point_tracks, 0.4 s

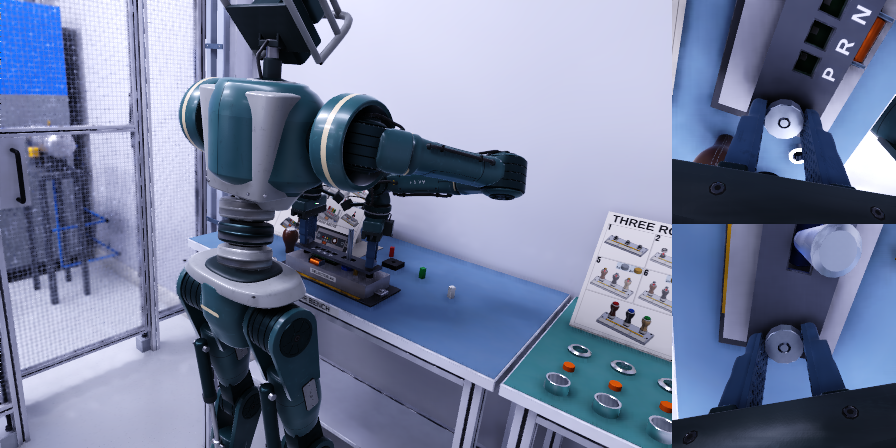R 90 94 1218, -9 95 31, 25 -28 93, 29. L -82 39 1351, -8 95 30, -51 22 -83, 29. Base. Camera 540, 8 -95 -30
0: (375.4, 215.1, 1.181)
1: (368.3, 262.8, 1.195)
2: (371.7, 256.2, 1.241)
10: (309.0, 196.0, 1.315)
11: (301.6, 238.8, 1.330)
12: (311.2, 234.7, 1.371)
base: (0.000, 0.000, 0.000)

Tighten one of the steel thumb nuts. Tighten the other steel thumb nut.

0: (375.2, 214.7, 1.181)
1: (363.3, 259.9, 1.209)
2: (376.4, 258.5, 1.226)
10: (308.9, 196.2, 1.313)
11: (299.4, 236.7, 1.346)
12: (313.0, 236.9, 1.353)
